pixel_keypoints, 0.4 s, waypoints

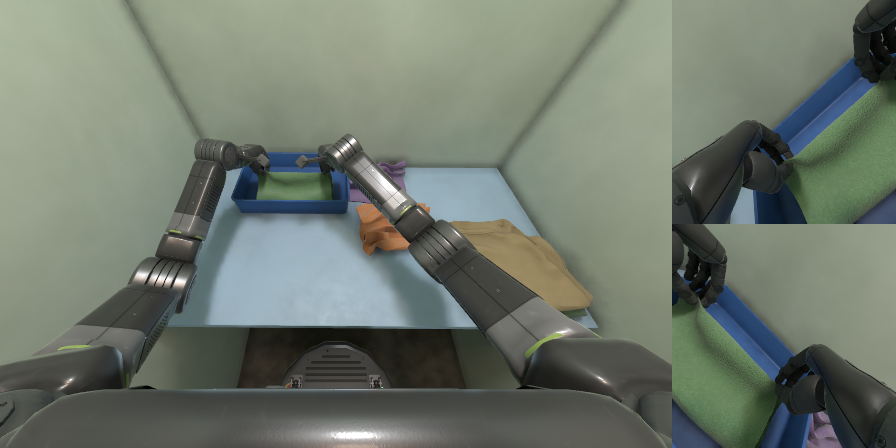R -35 -175 749, -7 42 91, -26 -88 39, 0, tips 17 46 122, 22 60 126, 4 55 124, -12 51 122, -27 53 110. L -242 -174 749, 4 42 91, -17 90 -41, 0, tips 17 -43 122, 23 -58 125, 4 -58 125, -13 -52 122, -27 -54 109. Base. Head 0 52. Camera 592, 0 -59 -81

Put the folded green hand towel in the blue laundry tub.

R490389565490430555489423555t502524487i498480492m501493497r500500500l500500500 L419389565430430554432423554t503475487i496518492m501507496r500500500l500500500 B500500500
